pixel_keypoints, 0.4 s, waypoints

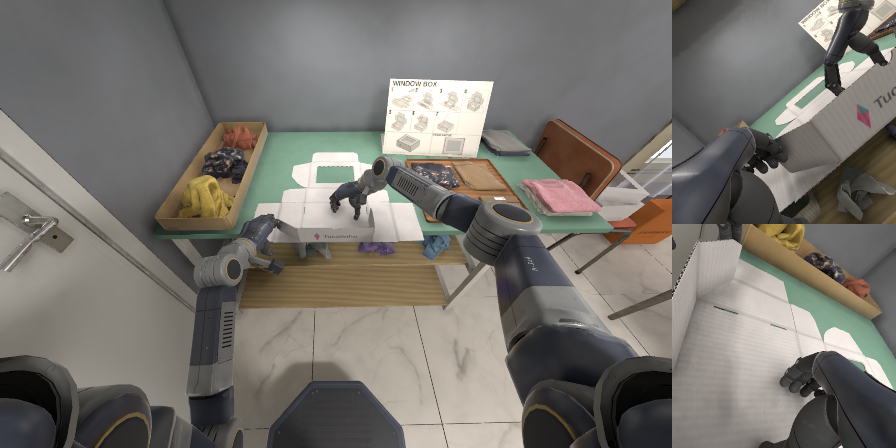R 32 -40 794, 0 66 75, -87 -37 32, 64, tips 15 6 124, 21 86 125, 4 86 125, -13 88 121, -27 90 109. L -186 44 687, 8 27 96, -15 95 -26, 66, tips 15 -6 125, 21 -87 125, 4 -87 125, -13 -88 122, -27 -89 109. Base. Head 0 49. Camera 586, 0 -66 -75

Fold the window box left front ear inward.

R510444508518490509500479505t500501500i500501500m500501500l500500500 L445478525453525506459482523t500500500m500499500r500500500l500499500
